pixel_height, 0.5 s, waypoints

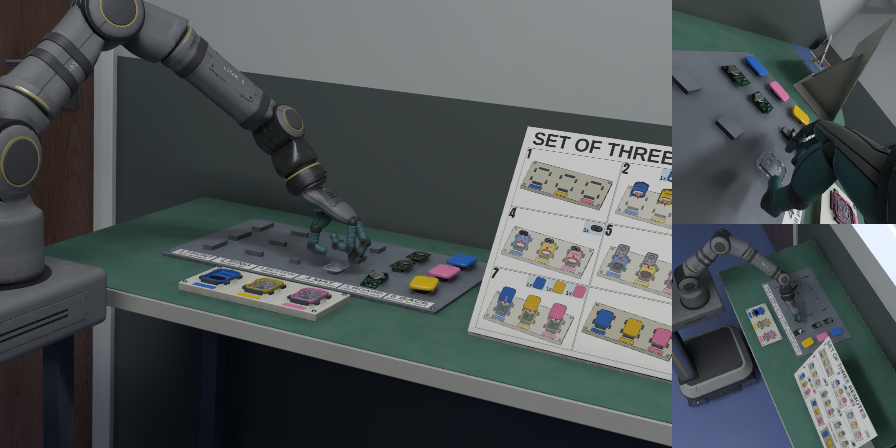R 30 482 1647, 0 100 0, 89 0 -46, 23, tips 13 15 91, 14 64 92, 5 37 62. Base. Camera 503, 1 25 97, 100 -6 0

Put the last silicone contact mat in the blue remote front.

R335268005500499500501t500500500i500500500m499500500 B500500500
